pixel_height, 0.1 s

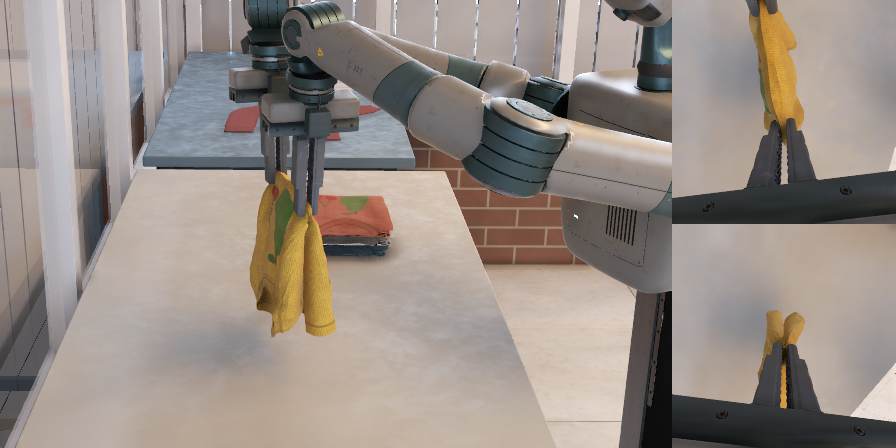R -84 535 1658, 3 99 -10, 95 0 32, 7. L -34 535 1517, -4 99 10, 95 1 32, 7. Base. Camera 792, 1 35 94, 100 -2 0

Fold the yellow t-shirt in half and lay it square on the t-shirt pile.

R272178257500484500493 L315208257500484499493 B500500500
